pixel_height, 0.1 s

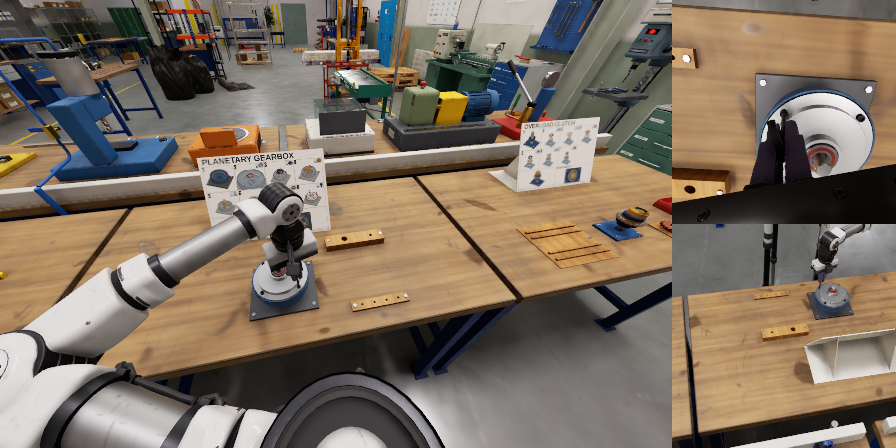R -101 478 329, 1 100 0, -88 0 -47, 5. Base. Camera 607, 0 68 73, 100 0 0

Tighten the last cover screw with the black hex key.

R295274128500502500495 B500500500
